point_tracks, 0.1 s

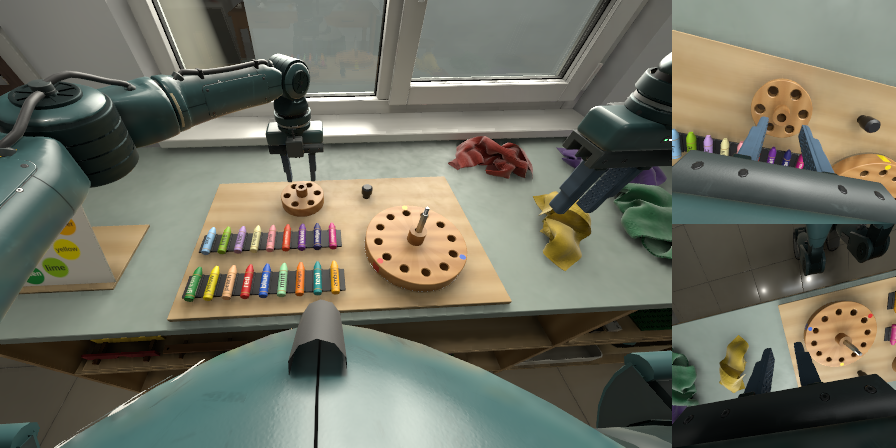R 322 -29 337, 0 66 75, -100 4 -3, 29. L -81 -114 589, 1 66 75, 100 -5 3, 43. Base. Head -3 49. Camera 466, 0 -66 -75
0: (662.0, 112.9, 0.247)
1: (592.5, 200.7, 0.338)
2: (557.2, 202.1, 0.337)
10: (293.4, 125.6, 0.500)
11: (313.9, 173.9, 0.590)
12: (286.7, 175.0, 0.588)
base: (0.000, 0.000, 0.000)
head: (-0.051, 0.850)

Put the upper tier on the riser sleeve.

0: (662.6, 113.0, 0.247)
1: (592.9, 200.8, 0.338)
2: (557.5, 202.1, 0.337)
10: (291.9, 129.6, 0.509)
11: (312.1, 176.5, 0.600)
12: (285.4, 177.6, 0.598)
